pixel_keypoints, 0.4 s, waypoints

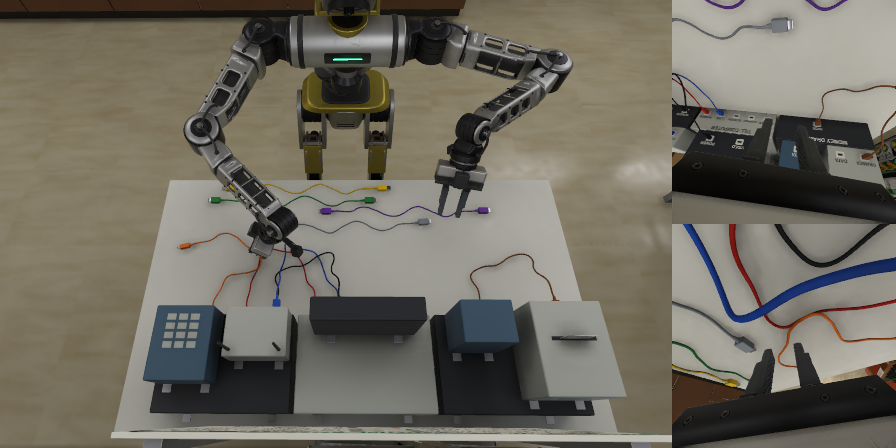R -225 54 1106, -47 27 84, -27 86 -42, 28. L 286 -34 998, -12 87 47, 98 19 -11, 33. Base. Camera 1864, -1 -44 -90

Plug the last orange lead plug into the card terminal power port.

R421501478410507479404531478 L625412500
